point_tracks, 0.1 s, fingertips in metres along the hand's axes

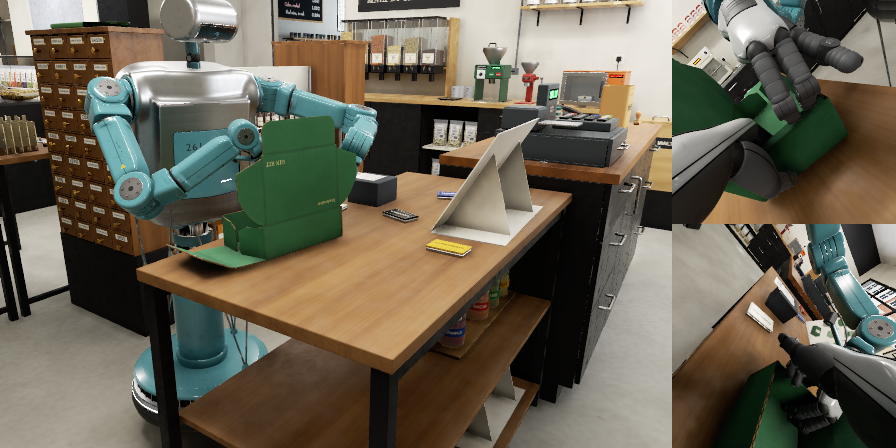R -107 -51 1350, 18 97 18, 81 -25 53, 0, tips 65 96 80, 23 69 99, 5 71 105. L -30 0 1340, -1 95 30, 69 -21 69, 5, tips 15 -38 123, 21 -57 125, 5 -59 124. Base. Camera 425, 0 -95 -30
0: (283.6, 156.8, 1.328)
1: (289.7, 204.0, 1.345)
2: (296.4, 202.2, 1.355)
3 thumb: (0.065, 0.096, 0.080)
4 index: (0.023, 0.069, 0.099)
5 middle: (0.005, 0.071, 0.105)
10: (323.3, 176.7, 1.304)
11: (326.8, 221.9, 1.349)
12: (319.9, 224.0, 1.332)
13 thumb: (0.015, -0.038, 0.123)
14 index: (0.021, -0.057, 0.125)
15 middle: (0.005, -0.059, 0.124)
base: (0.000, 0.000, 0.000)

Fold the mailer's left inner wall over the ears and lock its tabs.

0: (283.6, 160.3, 1.331)
1: (289.8, 207.4, 1.347)
2: (296.5, 205.6, 1.358)
3 thumb: (0.065, 0.096, 0.079)
4 index: (0.023, 0.070, 0.100)
5 middle: (0.005, 0.072, 0.105)
10: (323.2, 176.4, 1.304)
11: (326.0, 221.8, 1.347)
12: (320.4, 223.5, 1.333)
13 thumb: (0.016, -0.048, 0.120)
14 index: (0.021, -0.050, 0.121)
15 middle: (0.005, -0.056, 0.123)
